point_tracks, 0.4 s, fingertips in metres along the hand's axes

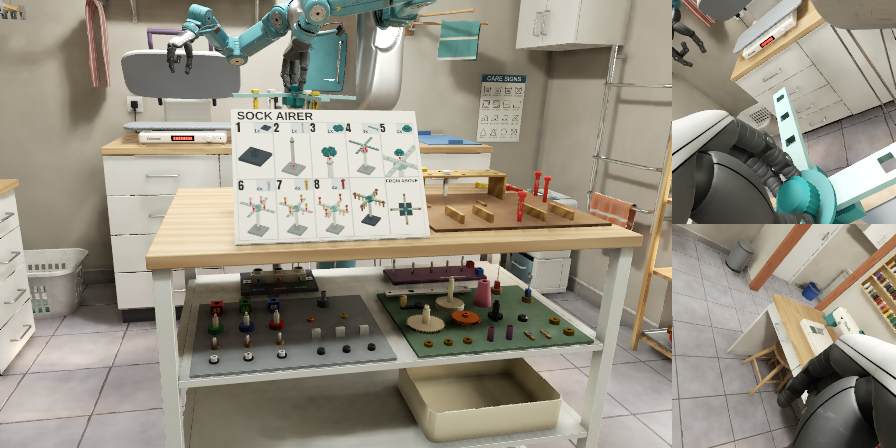R -546 -540 1783, -5 97 23, -59 15 -79, 27, tips 15 18 124, 15 76 125, 6 44 75. L -111 -386 1424, -2 96 27, 64 22 -74, 24, tips 15 -28 124, 24 -68 126, 6 -66 125. Base. Camera 1208, 2 -96 -27
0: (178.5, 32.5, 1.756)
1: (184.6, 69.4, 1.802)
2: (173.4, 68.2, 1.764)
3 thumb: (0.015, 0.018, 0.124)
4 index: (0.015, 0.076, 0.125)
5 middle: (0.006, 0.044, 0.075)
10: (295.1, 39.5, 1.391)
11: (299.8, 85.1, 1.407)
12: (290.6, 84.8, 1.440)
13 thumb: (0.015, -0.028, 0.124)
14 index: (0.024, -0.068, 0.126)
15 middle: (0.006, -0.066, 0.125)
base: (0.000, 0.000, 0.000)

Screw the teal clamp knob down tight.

0: (178.5, 32.7, 1.756)
1: (184.5, 69.5, 1.802)
2: (173.4, 68.3, 1.765)
3 thumb: (0.015, 0.017, 0.124)
10: (294.7, 39.5, 1.392)
11: (293.3, 85.0, 1.410)
12: (296.3, 85.0, 1.438)
13 thumb: (0.016, -0.042, 0.121)
14 index: (0.022, -0.059, 0.124)
15 middle: (0.006, -0.061, 0.123)
